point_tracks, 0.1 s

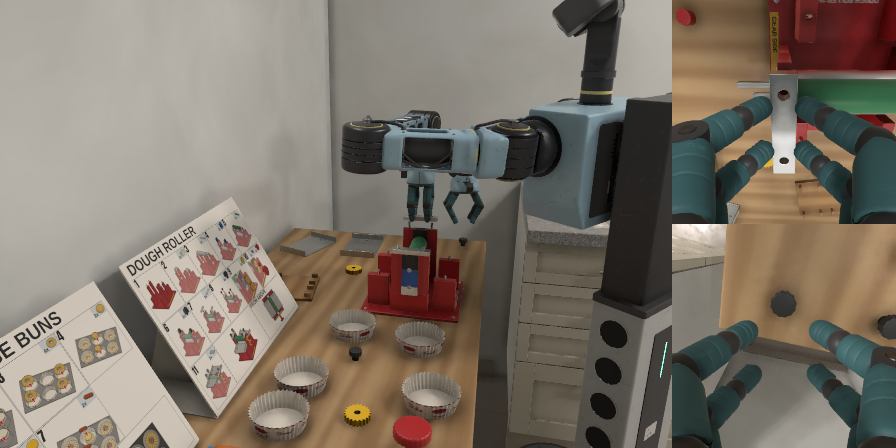R 381 -20 1703, 3 95 31, -100 2 3, 34, tips 19 -25 131, 19 25 131, -19 25 131, -19 -25 131. L 209 -24 1400, 2 95 31, -26 31 -91, 14, tips 19 15 131, 19 -16 131, -19 -15 131, -19 15 131. Base. Camera 612, -2 -95 -32
0: (463.6, 177.3, 1.665)
1: (470.8, 216.1, 1.702)
2: (452.8, 216.5, 1.704)
3: (0.019, -0.025, 0.131)
4: (0.019, 0.025, 0.131)
5: (-0.019, 0.025, 0.131)
6: (-0.019, -0.025, 0.131)
10: (420.7, 165.7, 1.363)
11: (418.7, 215.5, 1.385)
12: (420.5, 211.4, 1.416)
13: (0.019, 0.015, 0.131)
14: (0.019, -0.016, 0.131)
15: (-0.019, -0.015, 0.131)
16: (-0.019, 0.015, 0.131)
base: (0.000, 0.000, 0.000)

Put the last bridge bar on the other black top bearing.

0: (463.5, 180.9, 1.668)
1: (470.5, 219.5, 1.706)
2: (452.5, 219.8, 1.707)
5: (-0.019, 0.026, 0.131)
10: (421.4, 168.5, 1.364)
11: (419.4, 217.2, 1.393)
12: (420.5, 214.7, 1.411)
13: (0.019, 0.011, 0.130)
14: (0.019, -0.009, 0.128)
15: (-0.019, -0.009, 0.128)
16: (-0.019, 0.008, 0.129)
